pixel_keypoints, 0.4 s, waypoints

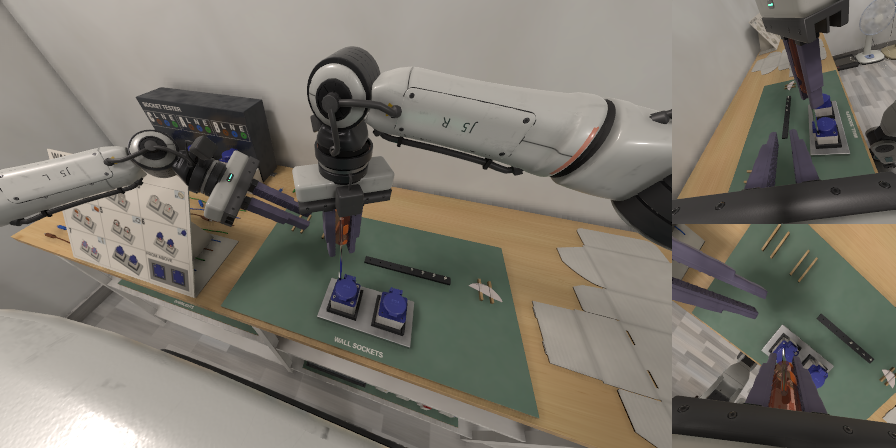R 9 41 413, 0 68 73, 97 -16 15, 25. L -67 -13 461, 83 37 41, -12 84 -52, 20. Base. Camera 546, 0 -68 -74

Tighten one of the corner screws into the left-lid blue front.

R503460520498529532507537495 L409452502465501501469477501 B500500500
